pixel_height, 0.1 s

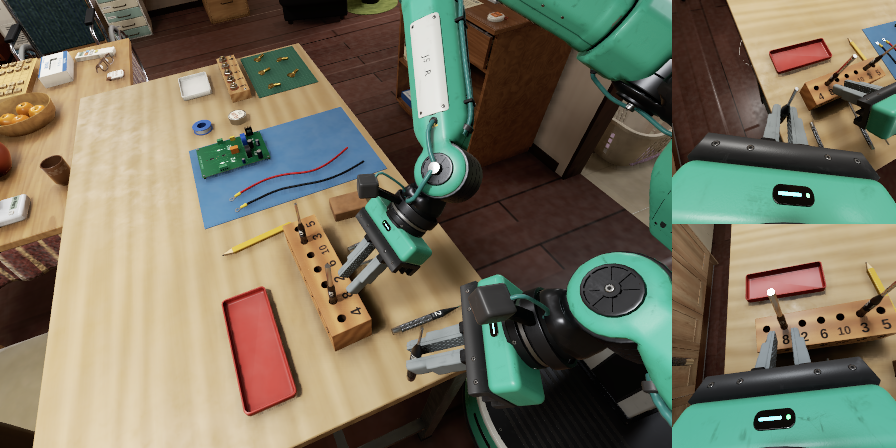R -14 481 294, -64 71 -29, -40 1 92, 21. L 63 423 152, -70 71 10, 15 0 99, 11. Camera 583, -6 77 64, 100 8 0

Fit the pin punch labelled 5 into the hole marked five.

R356261113500500500500 L419355160500500500489
